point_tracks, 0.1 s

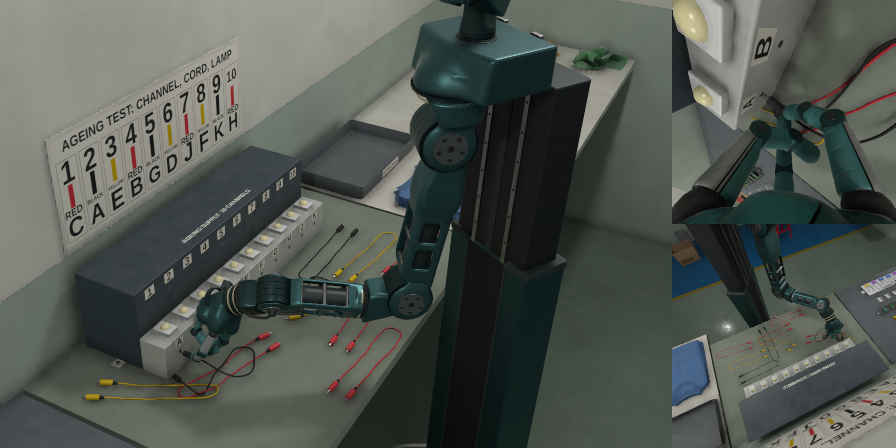R -288 267 1759, -49 76 43, 76 61 -22, 14, tips 0 30 106, 7 4 149, -6 4 149. Base. Camera 2009, 3 -84 -53
0: (220.6, 310.5, 1.708)
1: (189.6, 347.0, 1.763)
2: (201.4, 357.6, 1.756)
3: (0.000, 0.030, 0.106)
4: (0.007, 0.004, 0.149)
5: (-0.006, 0.004, 0.149)
base: (0.000, 0.000, 0.000)

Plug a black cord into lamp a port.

0: (218.2, 309.3, 1.710)
1: (187.5, 345.9, 1.765)
2: (199.0, 356.2, 1.757)
3: (0.000, 0.029, 0.106)
4: (-0.006, -0.003, 0.140)
5: (0.007, -0.004, 0.139)
